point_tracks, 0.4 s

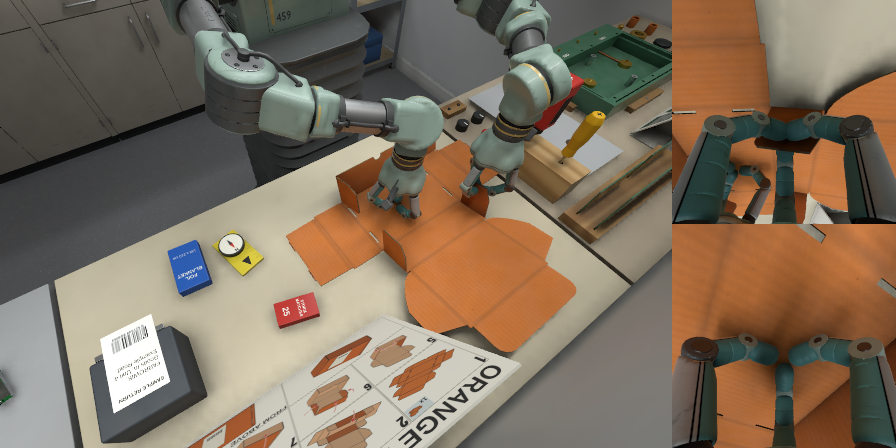R 133 -37 722, 0 55 83, -55 -69 46, 11, tips 0 -15 126, 12 7 126, -11 7 126. L 298 -70 678, -5 61 79, 89 38 -24, 1, tips 0 9 130, 6 -1 130, -10 -4 131. Base. Camera 578, 1 -55 -84
0: (402.9, 170.2, 0.623)
1: (397.9, 211.2, 0.715)
2: (389.1, 202.0, 0.730)
3: (0.000, -0.015, 0.126)
4: (0.012, 0.007, 0.126)
5: (-0.011, 0.007, 0.126)
10: (499.7, 145.1, 0.583)
11: (479.0, 192.0, 0.676)
12: (469.2, 188.5, 0.681)
13: (0.000, 0.009, 0.130)
14: (0.006, -0.001, 0.130)
15: (-0.010, -0.004, 0.131)
base: (0.000, 0.000, 0.000)

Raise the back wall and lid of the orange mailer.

0: (401.4, 174.4, 0.634)
1: (398.6, 216.8, 0.723)
2: (385.2, 202.5, 0.745)
3: (0.000, -0.023, 0.133)
4: (0.019, 0.011, 0.132)
5: (-0.018, 0.010, 0.132)
10: (483.2, 132.0, 0.619)
11: (463.3, 182.5, 0.701)
12: (453.6, 178.8, 0.706)
13: (0.000, -0.003, 0.121)
14: (-0.010, 0.006, 0.114)
15: (0.010, 0.006, 0.114)
